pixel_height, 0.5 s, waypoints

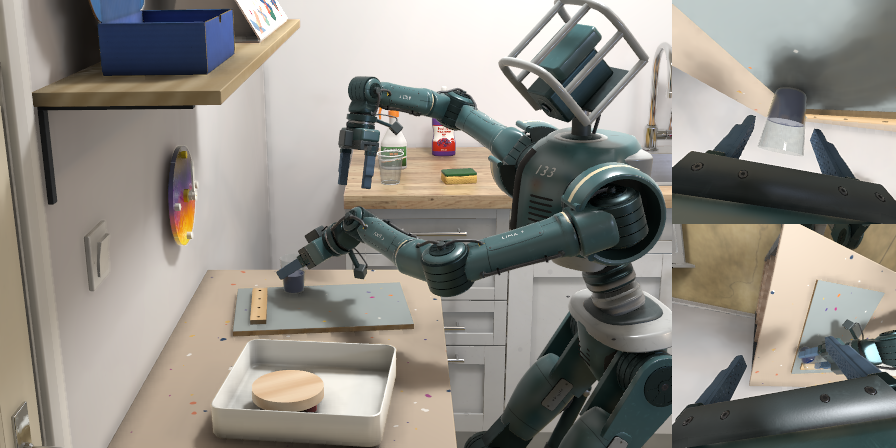R 30 550 2147, -14 97 -22, 43 -15 -89, 110. L -106 700 1993, -70 57 42, -51 0 -86, 77. Base. Camera 766, -1 29 96, 100 2 0

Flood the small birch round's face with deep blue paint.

L288270056500500500494 B500500500
